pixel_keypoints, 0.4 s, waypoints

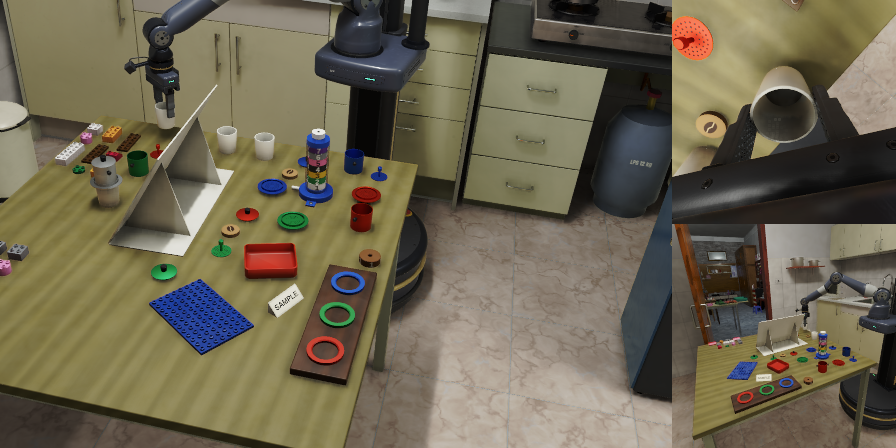R -487 -327 2104, -5 82 57, -63 -47 62, 55. Base. Camera 1813, 5 -82 -57

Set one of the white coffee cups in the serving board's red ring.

R357252488367318490352305486 B500500500
